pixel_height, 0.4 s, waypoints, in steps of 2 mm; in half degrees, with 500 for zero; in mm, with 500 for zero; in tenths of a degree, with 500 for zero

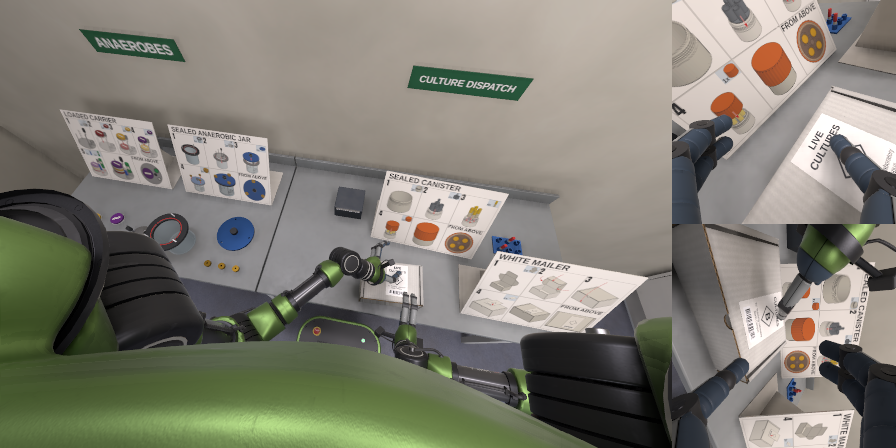R 217 795 112, 25 47 85, 4 -88 47, 69, tips 0 -44 145, 12 42 147, -12 42 147. L 197 842 279, 64 58 51, 41 30 -86, 96, tips 0 55 147, 12 -58 147, -12 -58 146. Base. Camera 1788, 0 89 45, 100 0 0

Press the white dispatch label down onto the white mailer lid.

R407303507500500500501t500500500i500500500m500500500 L389266466501501500504t500504499i500500500m500500500 B500500500
